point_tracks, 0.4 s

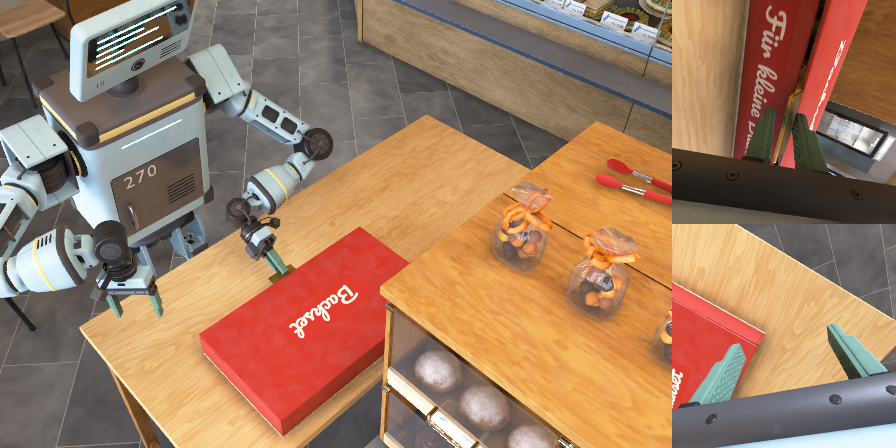R -454 201 1512, 10 78 61, -99 2 14, 88. L -149 130 1818, 61 77 -16, 29 -41 -86, 20. Base. Camera 1433, -2 -72 -69
0: (122.2, 271.5, 1.439)
1: (160.2, 310.0, 1.504)
2: (115.9, 310.1, 1.520)
10: (255.5, 236.3, 1.838)
11: (282.8, 267.4, 1.801)
12: (279.6, 272.4, 1.836)
base: (0.000, 0.000, 0.000)

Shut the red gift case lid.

0: (122.2, 271.7, 1.439)
1: (160.2, 310.2, 1.504)
2: (116.0, 310.2, 1.520)
10: (255.9, 237.8, 1.842)
11: (283.1, 269.0, 1.805)
12: (279.8, 274.0, 1.840)
